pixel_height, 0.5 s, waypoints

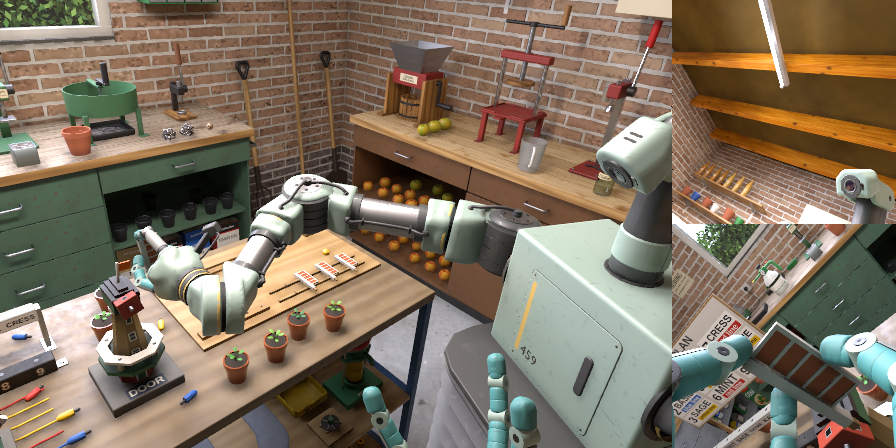R -309 464 723, -70 7 71, 20 97 11, 41, tips 0 -31 148, 28 18 147, -18 10 148. L 133 338 313, -21 -83 53, 29 -56 -77, 142, tips 0 82 147, 71 -41 147, -71 -41 147. Base. Camera 813, 2 48 88, 100 -5 0

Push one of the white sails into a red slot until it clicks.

R126264338523503488485t500502500i492498498m508498497 L461390474500500500500 B500500500
